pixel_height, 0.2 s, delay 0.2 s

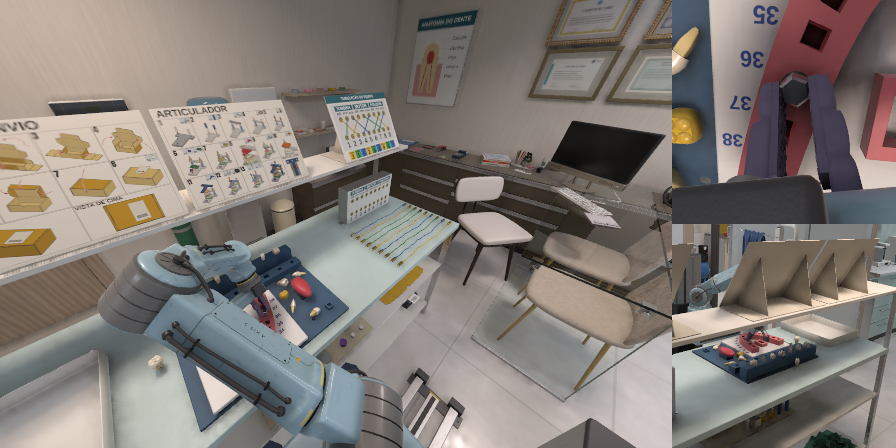R -228 622 445, 40 88 -27, -54 -1 -84, 13. Base. Camera 696, 0 56 83, 100 0 0

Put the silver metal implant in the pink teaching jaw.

R264307075500500500512 B500500500
